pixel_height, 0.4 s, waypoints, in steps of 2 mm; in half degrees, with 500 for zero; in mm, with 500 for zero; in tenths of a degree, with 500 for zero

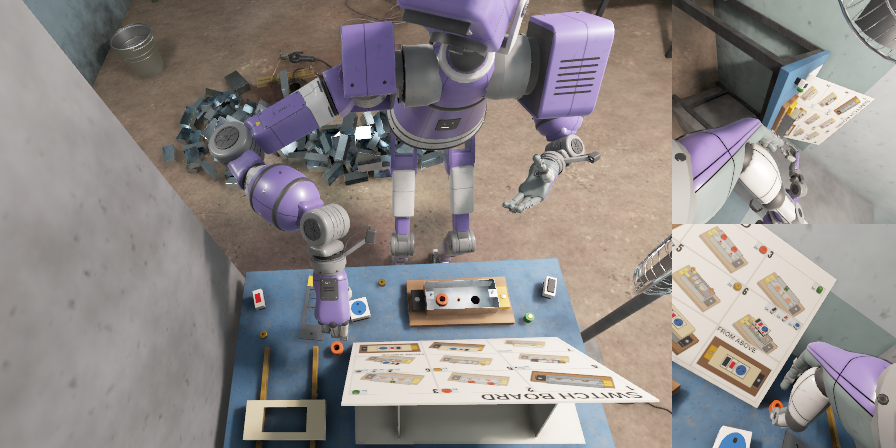R -75 793 235, 3 99 -14, -4 -14 -99, 17, tips 15 24 124, 15 69 126, 6 43 74, -10 40 66. L 347 780 541, -63 -70 -34, 34 -64 69, 96, tips 15 12 123, 21 -106 124, 4 -106 125, -13 -107 122. Base. Camera 1732, -10 86 51, 99 12 0

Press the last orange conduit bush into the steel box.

R333340460515525492499t500500500i500500500m500500500r500500500 L526183476t500500500i500500500m500500500 B501500500
